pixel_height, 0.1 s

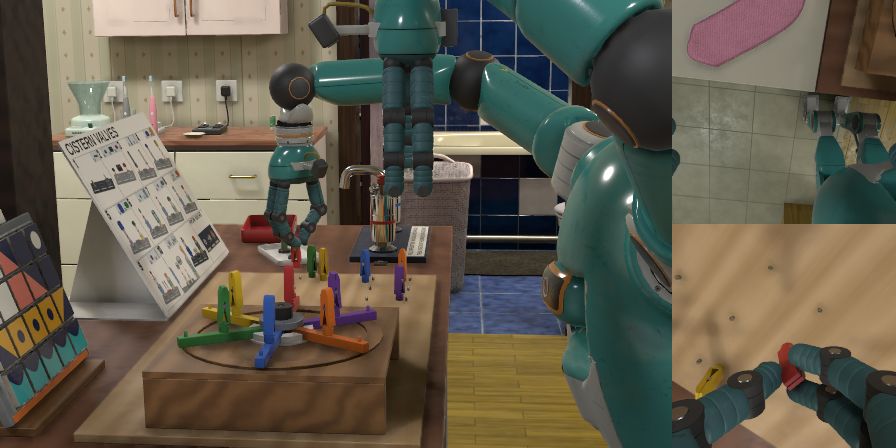R -66 364 1646, 1 100 0, -81 1 -59, 2, tips 0 -9 145, 12 11 146, -12 9 146. L 60 142 925, 0 100 0, 5 0 100, 126, tips 0 75 145, 12 -74 147, -12 -74 147. Base. Camera 466, 0 20 98, 100 2 0

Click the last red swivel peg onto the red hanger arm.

R297234106500503500498t500512494i500490495m500492496 L407163324
